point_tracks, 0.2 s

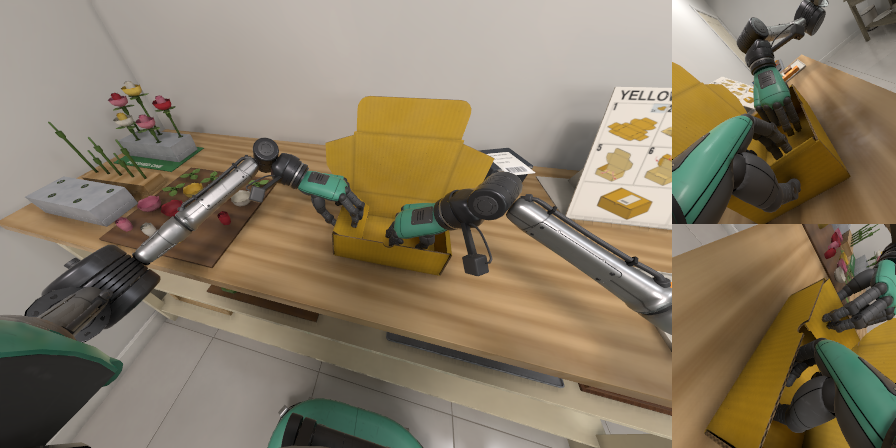R 169 49 518, 21 46 86, -95 -11 30, 26, tips 15 26 125, 24 67 124, 6 67 126, -10 40 66, -21 39 59. L 20 -6 524, 39 70 60, -89 11 45, 32, tips 15 -24 124, 23 -71 125, 6 -71 124, -10 -41 61, -22 -40 55. Base. Camera 1275, -4 -69 -72
0: (412.6, 219.8, 0.414)
1: (418.8, 245.7, 0.511)
2: (398.1, 242.8, 0.524)
3: (0.015, 0.026, 0.125)
4: (0.024, 0.067, 0.124)
5: (0.006, 0.067, 0.126)
6: (-0.010, 0.040, 0.066)
7: (-0.021, 0.039, 0.059)
10: (321.4, 178.9, 0.452)
11: (333.5, 221.9, 0.536)
12: (353.7, 219.4, 0.513)
13: (0.015, -0.024, 0.124)
14: (0.023, -0.071, 0.125)
15: (0.006, -0.071, 0.124)
16: (-0.010, -0.041, 0.061)
17: (-0.022, -0.040, 0.055)
base: (0.000, 0.000, 0.000)

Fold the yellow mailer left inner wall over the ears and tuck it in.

0: (410.3, 224.5, 0.425)
1: (420.3, 249.8, 0.518)
2: (395.0, 246.6, 0.536)
4: (0.028, 0.089, 0.126)
10: (321.1, 180.0, 0.457)
11: (336.0, 222.2, 0.537)
12: (350.1, 220.4, 0.521)
13: (0.015, -0.029, 0.123)
14: (0.023, -0.068, 0.125)
15: (0.006, -0.070, 0.124)
